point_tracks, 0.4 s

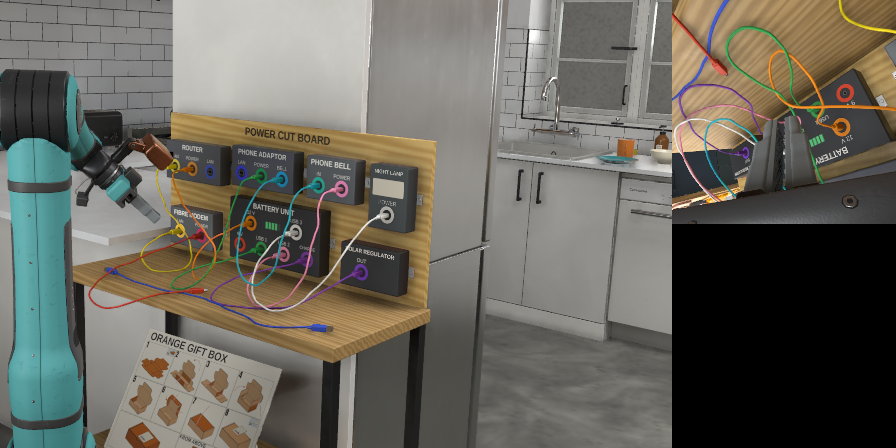R -404 -18 1919, 64 65 41, -25 -33 91, 4. Camera 545, 4 -98 -20
0: (112.2, 178.6, 1.869)
1: (152.9, 216.6, 1.907)
2: (152.2, 213.1, 1.930)

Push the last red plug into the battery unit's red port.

0: (131.5, 183.4, 1.863)
1: (169.2, 225.4, 1.869)
2: (172.3, 221.8, 1.895)
